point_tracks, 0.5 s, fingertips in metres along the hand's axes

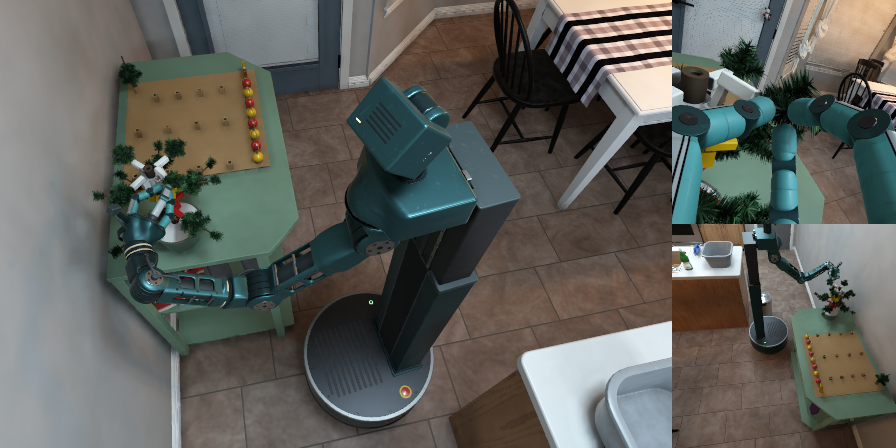R -417 -80 1083, 25 -83 50, 95 31 3, 11, tips 0 -16 151, 11 6 151, -11 6 150. Base. Camera 2048, 2 -53 -85
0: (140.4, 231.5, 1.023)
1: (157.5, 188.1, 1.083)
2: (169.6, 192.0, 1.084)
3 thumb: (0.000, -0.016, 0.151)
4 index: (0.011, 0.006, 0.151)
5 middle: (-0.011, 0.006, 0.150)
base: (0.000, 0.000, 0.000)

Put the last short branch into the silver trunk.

0: (138.9, 229.0, 1.018)
1: (157.8, 186.1, 1.077)
2: (166.5, 188.8, 1.078)
3 thumb: (0.000, -0.014, 0.151)
4 index: (0.007, 0.004, 0.150)
5 middle: (-0.009, 0.005, 0.150)
